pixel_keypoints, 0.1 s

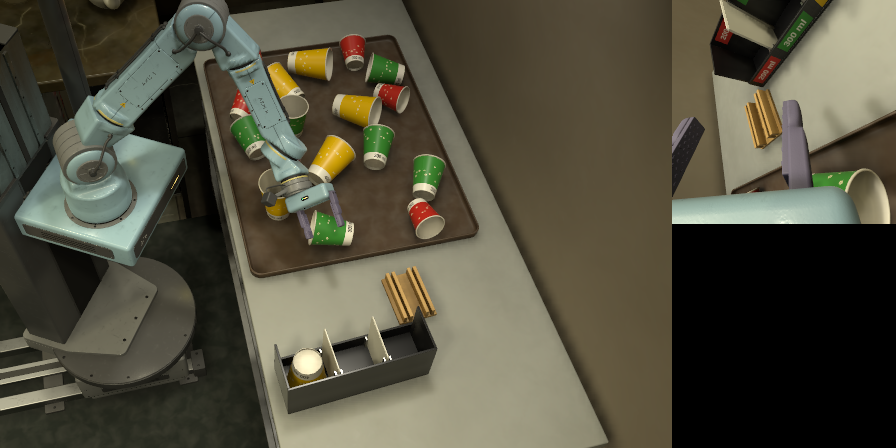R -55 18 1648, 31 94 -12, -82 33 46, 70. Base. Camera 2335, 5 -58 -82

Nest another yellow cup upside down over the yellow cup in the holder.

R463400515493471520464484530 B500500500
